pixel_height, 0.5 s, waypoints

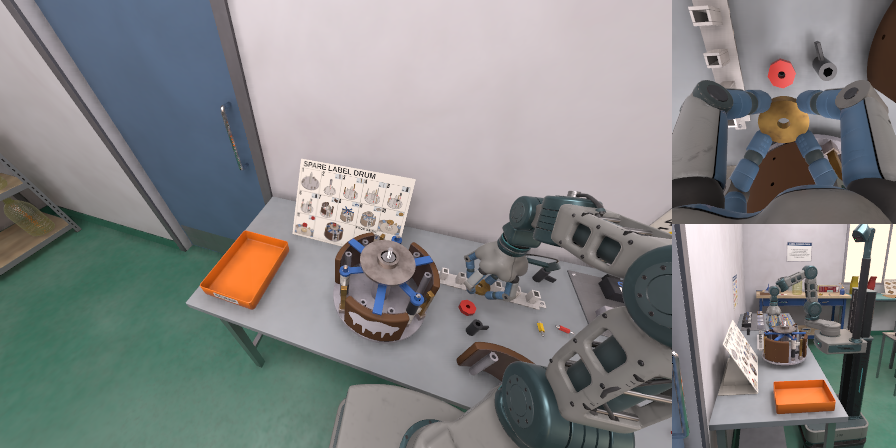R 397 591 353, -1 100 0, -92 -1 -40, 43, tips 0 -31 157, 30 0 157, 0 31 157, -32 0 157. Base. Camera 740, 0 71 70, 100 0 0

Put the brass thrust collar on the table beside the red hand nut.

R472300055501501499485t500513495i484500493m500481492r517500493 B500500500
